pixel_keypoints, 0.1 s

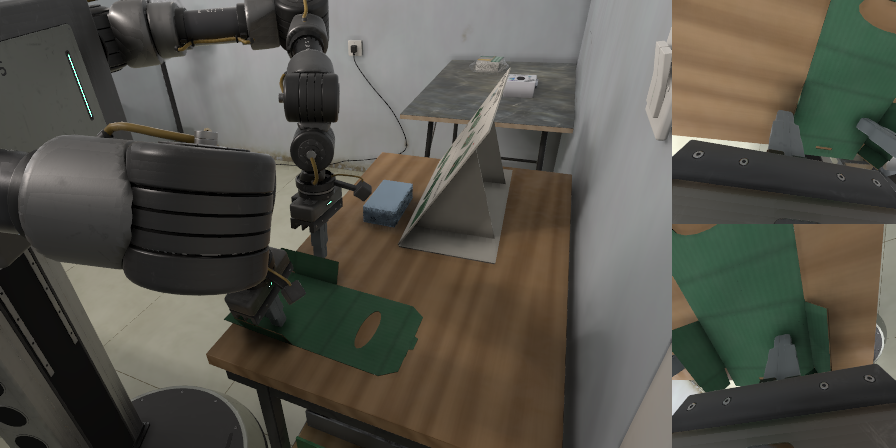R -98 158 737, 18 70 69, -42 69 -59, 0. L -30 52 829, 4 88 48, -45 44 -77, 0. Camera 536, -7 -84 -54

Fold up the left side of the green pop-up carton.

R420575503445632505438649501 L477461489475556479482546486
